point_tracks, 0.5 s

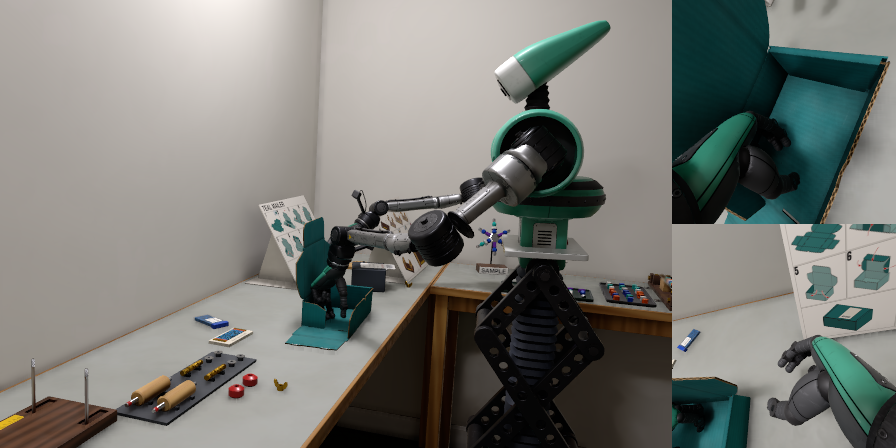R -1 105 1951, -23 73 -65, -83 21 52, 46, tips 15 16 124, 23 77 125, 7 77 125, -10 40 66, -21 40 59. L 0 241 1697, 16 98 -11, 65 -19 -73, 38, tips 14 -19 124, 23 -71 124, 6 -73 124, -10 -40 66, -21 -39 59. Base. Camera 1292, 5 -99 -14
0: (343.1, 228.4, 2.029)
1: (343.5, 255.0, 1.934)
2: (325.8, 258.8, 1.968)
3: (0.015, 0.016, 0.124)
4: (0.023, 0.077, 0.125)
5: (0.007, 0.077, 0.125)
6: (-0.010, 0.040, 0.066)
7: (-0.021, 0.040, 0.059)
10: (327.9, 268.6, 1.711)
11: (342.2, 311.8, 1.676)
12: (328.0, 313.7, 1.718)
13: (0.014, -0.019, 0.124)
14: (0.023, -0.071, 0.124)
15: (0.006, -0.073, 0.124)
16: (-0.010, -0.040, 0.066)
17: (-0.021, -0.039, 0.059)
base: (0.000, 0.000, 0.000)

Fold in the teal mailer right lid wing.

0: (336.4, 228.5, 2.020)
1: (328.4, 254.9, 1.927)
2: (312.8, 256.8, 1.971)
5: (0.007, 0.078, 0.125)
6: (-0.010, 0.040, 0.067)
7: (-0.022, 0.039, 0.059)
10: (328.3, 275.6, 1.711)
11: (345.5, 318.1, 1.668)
12: (327.5, 321.2, 1.722)
13: (0.015, -0.018, 0.124)
14: (0.027, -0.096, 0.125)
15: (0.006, -0.081, 0.126)
17: (-0.021, -0.039, 0.060)
